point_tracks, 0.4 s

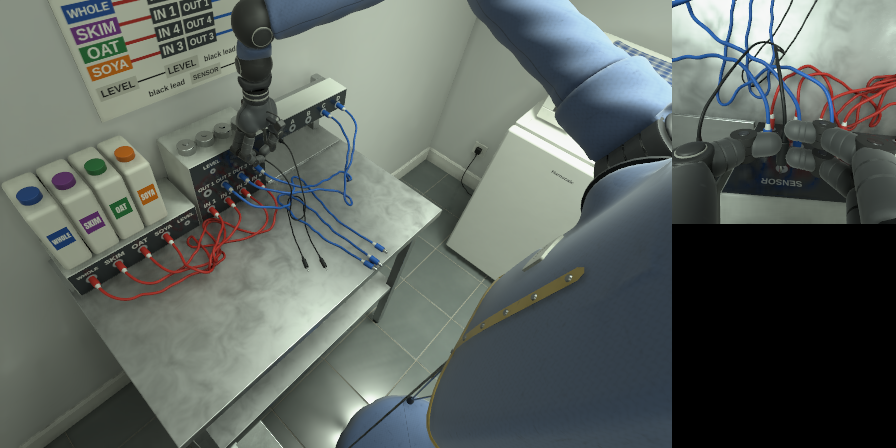R -204 -180 1034, -10 63 77, -65 54 -53, 3, tips 0 -14 158, 15 10 160, -15 13 160. Base. Camera 898, 10 -63 -77
0: (256.5, 118.3, 0.942)
1: (262.0, 154.0, 1.040)
2: (255.5, 157.9, 1.028)
3: (0.000, -0.014, 0.158)
4: (0.015, 0.010, 0.160)
5: (-0.015, 0.013, 0.160)
base: (0.000, 0.000, 0.000)

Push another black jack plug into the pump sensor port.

0: (255.0, 123.2, 0.956)
1: (259.7, 157.9, 1.054)
2: (254.1, 161.2, 1.044)
3: (0.000, -0.009, 0.156)
4: (0.015, 0.005, 0.157)
5: (-0.015, 0.009, 0.158)
